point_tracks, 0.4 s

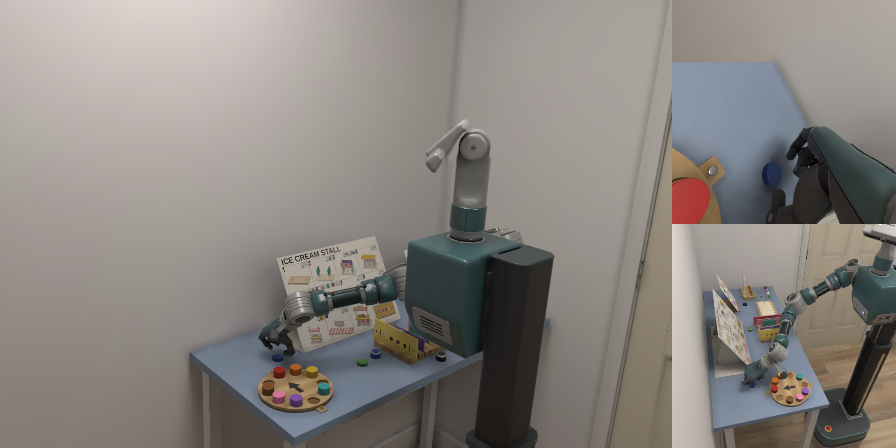R -170 381 1834, 12 85 51, -83 -19 52, 26, tips 16 18 107, 16 75 108, 7 44 74, -10 40 66, -22 39 60. Base. Camera 910, 4 -96 -28
0: (270.7, 320.2, 1.772)
1: (284.0, 353.7, 1.822)
2: (271.7, 349.0, 1.846)
3: (0.016, 0.018, 0.107)
4: (0.016, 0.075, 0.108)
5: (0.007, 0.044, 0.074)
6: (-0.010, 0.040, 0.066)
7: (-0.022, 0.039, 0.060)
base: (0.000, 0.000, 0.000)

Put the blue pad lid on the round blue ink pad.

0: (270.6, 327.7, 1.782)
1: (283.9, 360.8, 1.832)
2: (271.7, 356.0, 1.856)
4: (0.017, 0.076, 0.108)
6: (-0.010, 0.041, 0.065)
7: (-0.021, 0.039, 0.060)
